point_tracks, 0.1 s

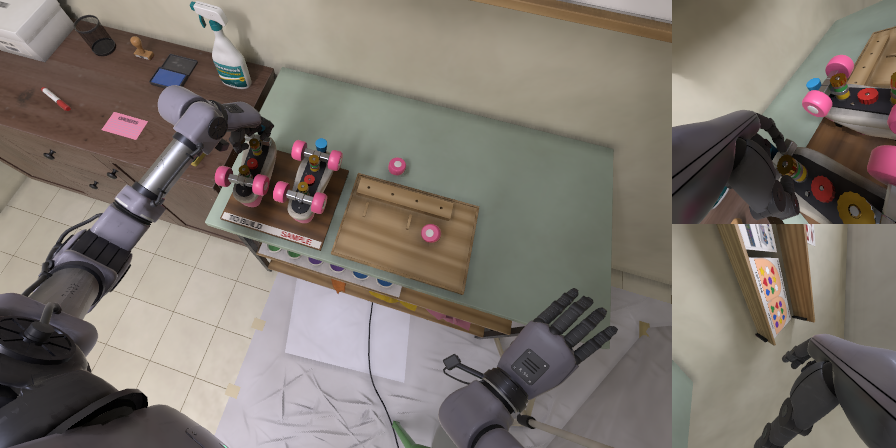R 369 165 547, 82 -18 55, 18 -82 -54, 96, tips 15 -12 123, 26 105 124, 5 106 125, -16 106 122, -40 102 103. L -208 -206 842, 0 37 93, -72 65 -26, 18, tips 15 -23 108, 23 -69 109, 5 -44 68, -12 -41 60, -27 -38 54. Base. Head 33 69. Camera 869, 0 -36 -93
0: (520.4, 351.2, 0.482)
1: (539.4, 344.4, 0.579)
2: (577.7, 298.3, 0.516)
3: (0.015, -0.012, 0.123)
4: (0.026, 0.105, 0.124)
5: (0.005, 0.106, 0.125)
6: (-0.016, 0.106, 0.122)
7: (-0.040, 0.102, 0.103)
10: (241.1, 109.5, 0.730)
11: (247.4, 146.5, 0.837)
12: (259.2, 137.7, 0.847)
13: (0.015, -0.023, 0.108)
14: (0.023, -0.069, 0.109)
15: (0.005, -0.044, 0.068)
16: (-0.012, -0.041, 0.060)
17: (-0.027, -0.038, 0.054)
base: (0.000, 0.000, 0.000)
head: (0.575, 1.201)

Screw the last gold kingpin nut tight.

0: (520.4, 351.2, 0.482)
1: (539.5, 344.5, 0.578)
2: (577.8, 298.3, 0.516)
10: (240.4, 110.1, 0.730)
11: (249.5, 148.0, 0.835)
12: (256.2, 136.7, 0.848)
13: (0.015, -0.024, 0.108)
15: (0.005, -0.044, 0.073)
16: (-0.012, -0.040, 0.065)
17: (-0.027, -0.037, 0.059)
head: (0.572, 1.200)
